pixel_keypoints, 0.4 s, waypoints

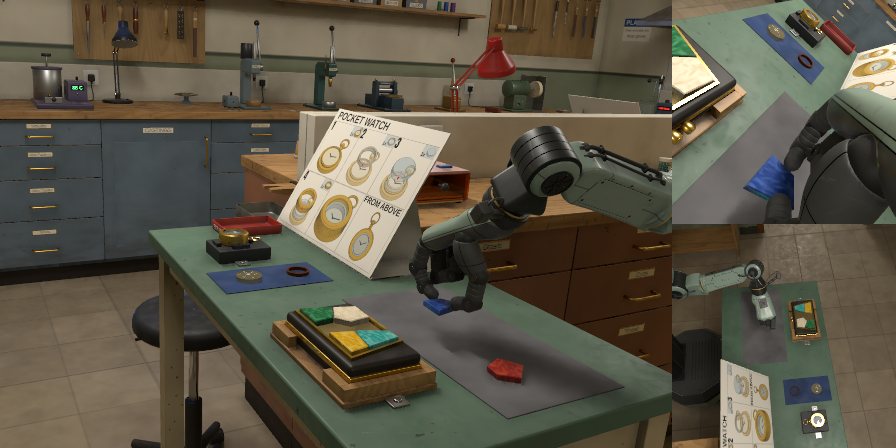R 158 118 976, -5 97 25, -61 -23 76, 15, tips 23 32 129, 23 79 131, 8 54 76, -14 52 68. Base. Camera 404, 6 -97 -26

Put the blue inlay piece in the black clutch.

R585475459584601470570597452t500505498i501493497m500500500r500500500 B500500500
